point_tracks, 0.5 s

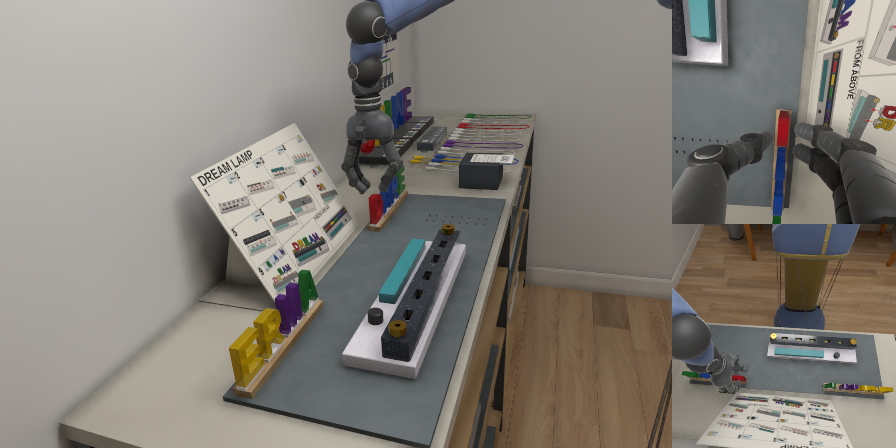R 89 -97 1258, 9 92 38, -92 -7 38, 25, tips 0 -25 177, 15 23 178, -15 23 178. Base. Camera 1392, -9 -92 -39
0: (368.8, 132.8, 1.212)
1: (381.3, 182.7, 1.249)
2: (363.3, 182.0, 1.266)
3: (0.000, -0.025, 0.177)
4: (0.015, 0.023, 0.178)
5: (-0.015, 0.023, 0.178)
base: (0.000, 0.000, 0.000)

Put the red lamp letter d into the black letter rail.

0: (369.3, 139.0, 1.217)
1: (381.8, 188.6, 1.255)
2: (363.6, 187.8, 1.272)
5: (-0.015, 0.024, 0.178)
